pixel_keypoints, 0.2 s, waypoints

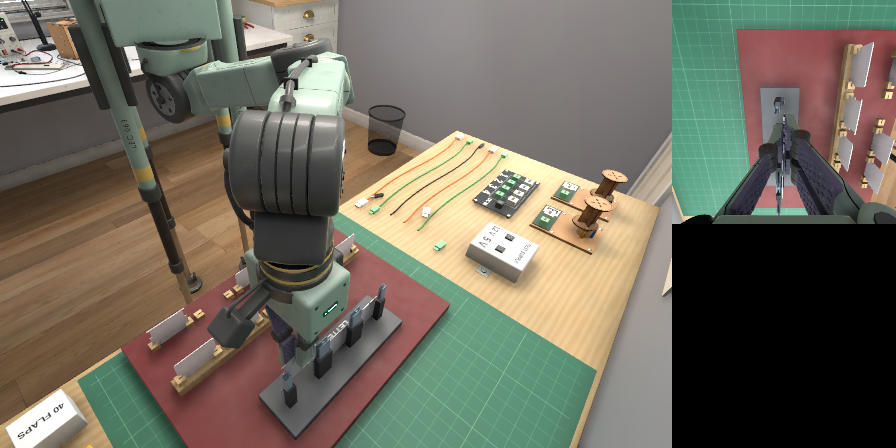R -41 143 402, -5 75 66, -73 -47 49, 0. Base. Camera 487, 4 -75 -66

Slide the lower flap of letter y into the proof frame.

R461587500469695500458679500 B500500500
